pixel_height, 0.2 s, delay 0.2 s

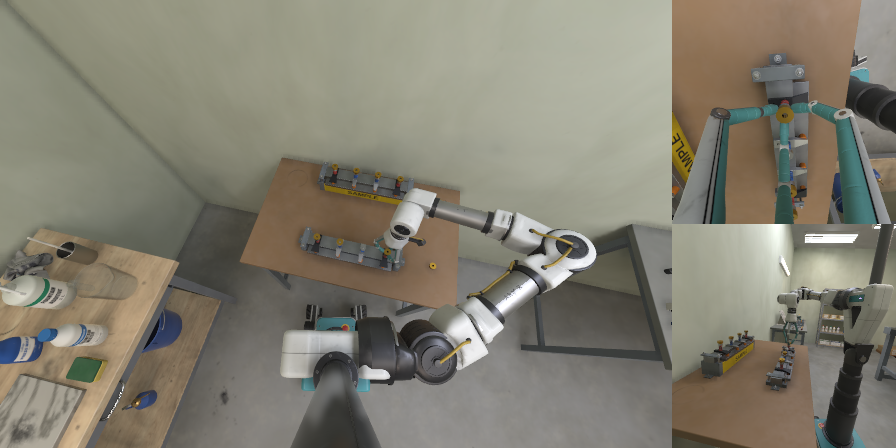R 198 926 300, 0 100 0, -73 0 -68, 21, tips 0 -16 198, 16 9 199, -14 8 199. Base. Camera 1031, 0 91 41, 100 0 0

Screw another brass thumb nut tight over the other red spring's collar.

R387251106500612500485t500515495i479487491m520489492 B500500500
